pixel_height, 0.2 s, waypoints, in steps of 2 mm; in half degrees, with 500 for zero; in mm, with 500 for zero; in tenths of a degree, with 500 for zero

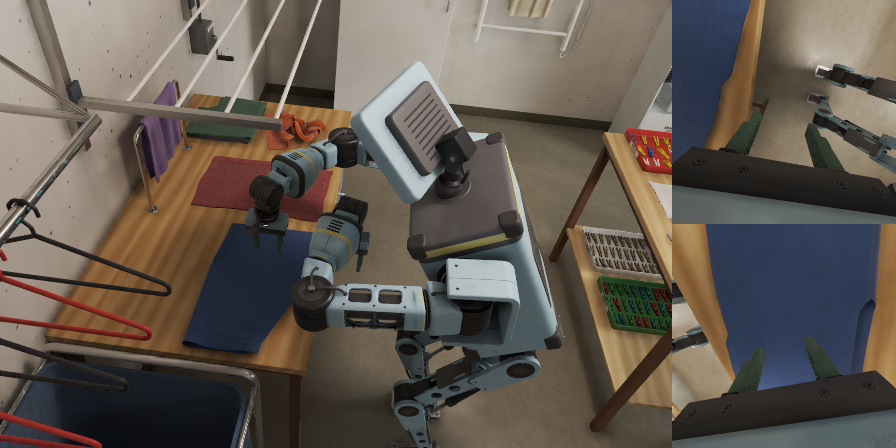R -131 1118 1076, -1 100 0, -99 -1 13, 56. L 96 1126 1021, 0 100 -1, 99 0 -11, 62. Base. Camera 1994, 4 69 73, 100 -6 0

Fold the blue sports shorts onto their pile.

R267248436500500500500 L347261432501500501500 B500500500
